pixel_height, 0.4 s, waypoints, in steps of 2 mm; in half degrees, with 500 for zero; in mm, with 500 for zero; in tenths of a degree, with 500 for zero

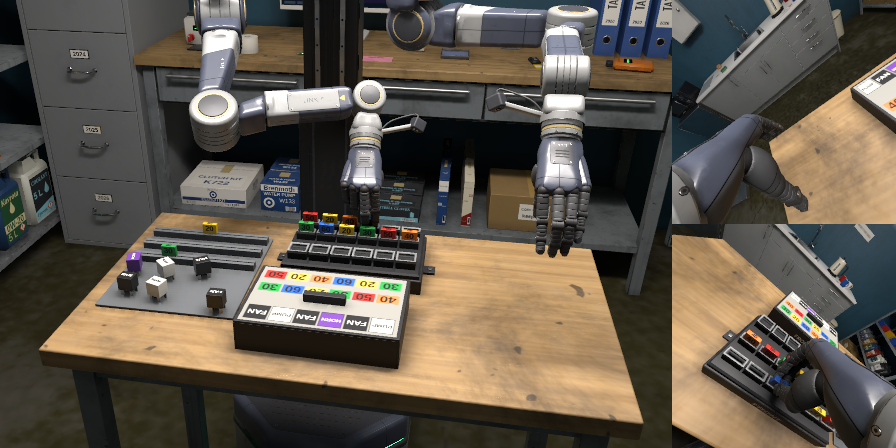R 69 614 1197, 1 100 -5, -11 -5 -99, 1, tips 16 36 123, 24 53 125, 6 52 125, -10 43 56, -22 42 51. L 318 495 937, -1 100 0, 17 0 99, 96, tips 15 12 123, 21 -106 124, 4 -106 125, -13 -107 122, -28 -104 102. Base. Camera 1566, 0 46 89, 100 0 0

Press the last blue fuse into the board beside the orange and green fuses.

R369218477502500501505t500496500i500503501m500503501r500500500l500499500 L541229535500500500500 B500500500
